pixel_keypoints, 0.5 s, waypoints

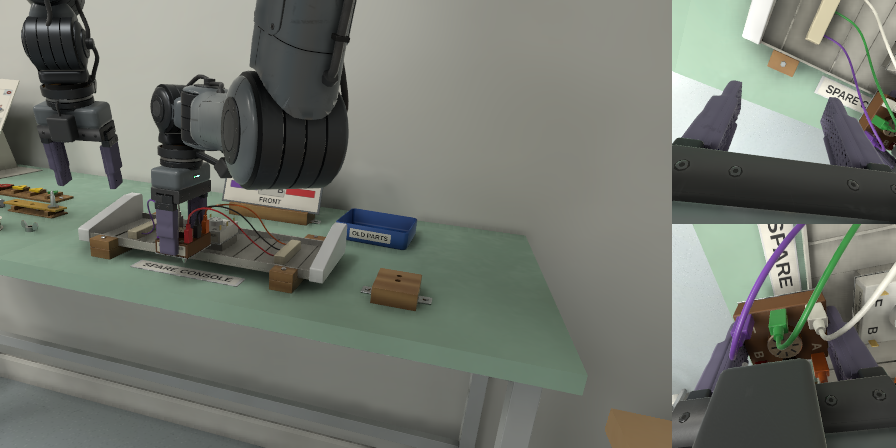R -250 24 757, -7 95 30, 25 -27 93, 71. L -405 -76 756, -5 86 51, 100 6 0, 74. Base. Camera 309, 7 -95 -30

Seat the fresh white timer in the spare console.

R346413500334532507361510495 L184349393244469364222449453 B500500500
